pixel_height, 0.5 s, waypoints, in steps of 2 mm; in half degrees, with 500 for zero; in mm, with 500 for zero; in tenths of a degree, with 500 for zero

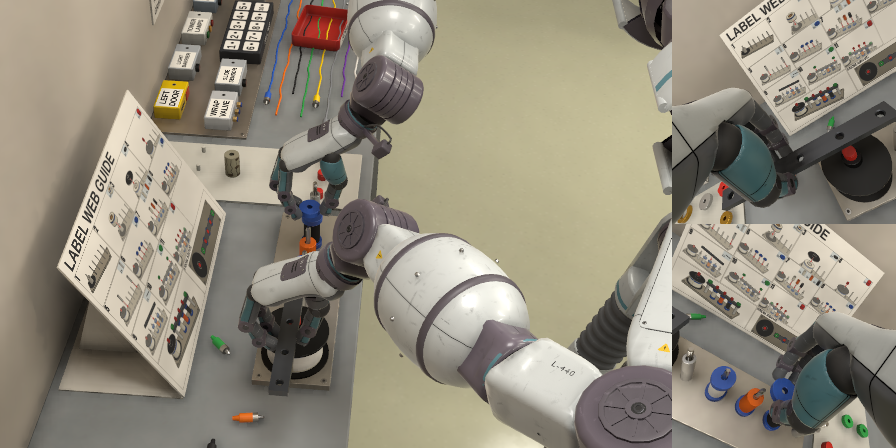R -19 1094 1262, 0 100 0, -100 0 9, 26, tips 20 33 153, 34 78 155, 9 81 154. L -46 1074 964, 0 100 2, 100 0 -9, 20, tips 21 -37 153, 29 -77 155, 6 -78 154. Base. Camera 2088, 1 67 74, 100 -2 0

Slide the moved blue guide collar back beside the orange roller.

R307216493500500500485t504523494i498487496m500490496 L286331507500500500485t502479493i500514496m500507497 B500500500
